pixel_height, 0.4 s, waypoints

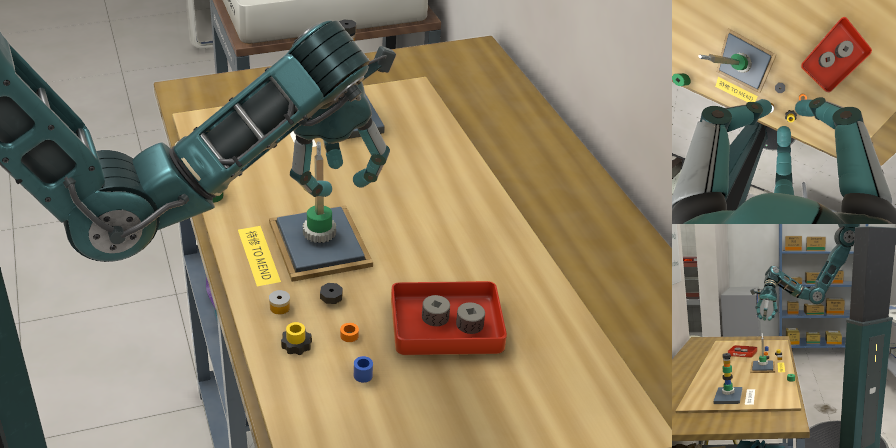R 5 728 1024, 12 98 18, 22 15 -96, 33, tips 0 -26 152, 21 12 151, -21 12 151. Base. Camera 962, 0 62 79, 100 0 0

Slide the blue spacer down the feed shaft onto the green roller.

R357236205487530513504t500498501i502501501m498501501 B500500500
